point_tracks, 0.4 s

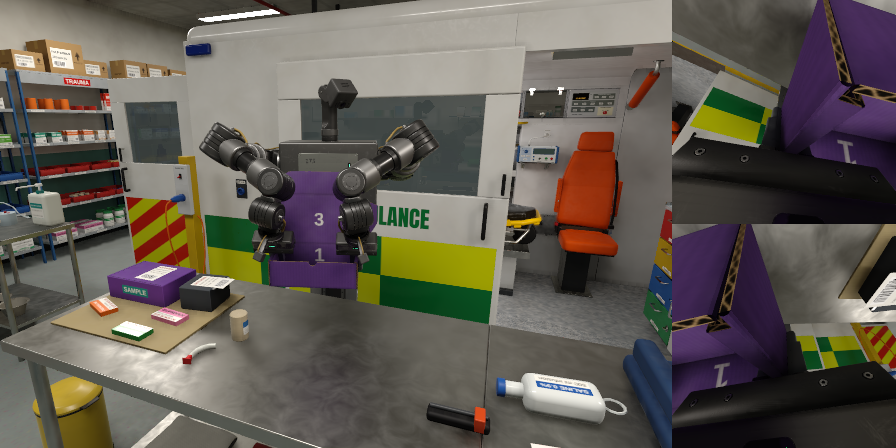R -168 116 1158, 4 69 73, -100 -1 7, 9. L 61 121 1142, 5 69 72, -100 -1 8, 9. Base. Camera 586, -1 -97 -26
0: (271.6, 235.1, 1.071)
1: (283.1, 262.1, 1.157)
2: (273.3, 261.9, 1.159)
10: (355.6, 236.9, 1.056)
11: (350.9, 264.2, 1.143)
12: (361.0, 264.4, 1.141)
base: (0.000, 0.000, 0.000)

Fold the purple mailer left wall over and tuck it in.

0: (273.4, 267.1, 1.095)
1: (284.4, 291.3, 1.181)
2: (275.0, 291.1, 1.183)
10: (354.8, 269.5, 1.079)
11: (350.8, 293.8, 1.167)
12: (360.2, 294.0, 1.165)
